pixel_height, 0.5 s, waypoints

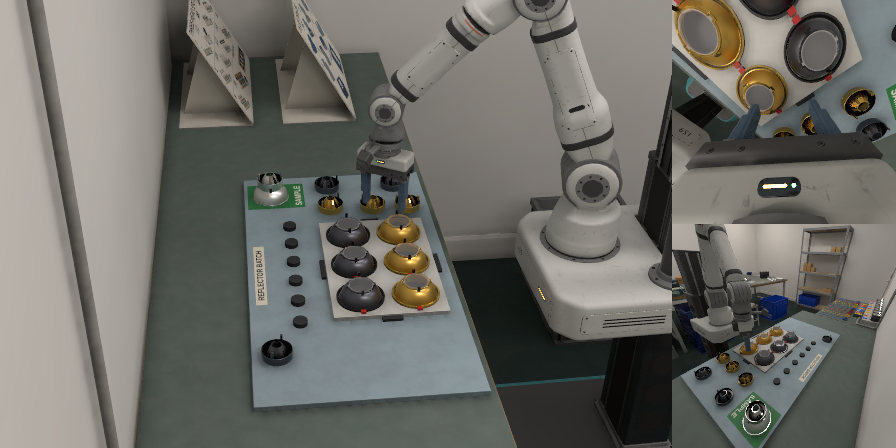R 102 1078 1749, 0 100 0, -90 0 44, 70. Base. Camera 1166, 0 54 84, 100 0 0

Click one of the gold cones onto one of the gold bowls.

R372188063500525500500 B500500500
